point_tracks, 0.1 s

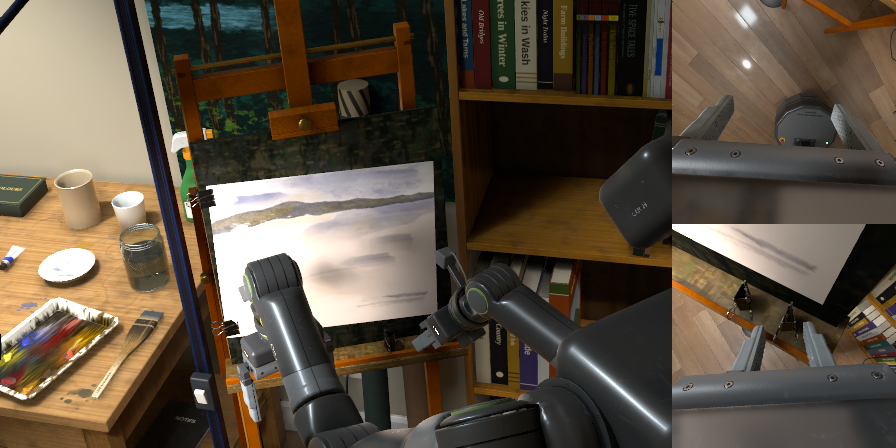R 156 183 1824, -37 41 83, 76 -39 53, 42. L -64 252 1641, 11 84 54, 88 -33 33, 110. Camera 2138, -10 -83 -54
0: (465.2, 310.4, 1.724)
1: (417.0, 344.1, 1.808)
2: (444.2, 327.3, 1.841)
10: (280.3, 330.9, 1.576)
11: (330.4, 378.5, 1.662)
12: (250.9, 412.2, 1.619)

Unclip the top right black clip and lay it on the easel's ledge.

0: (465.1, 310.3, 1.724)
1: (417.0, 344.0, 1.808)
2: (444.1, 327.2, 1.841)
10: (280.4, 331.0, 1.576)
11: (330.4, 378.5, 1.662)
12: (250.8, 412.2, 1.619)
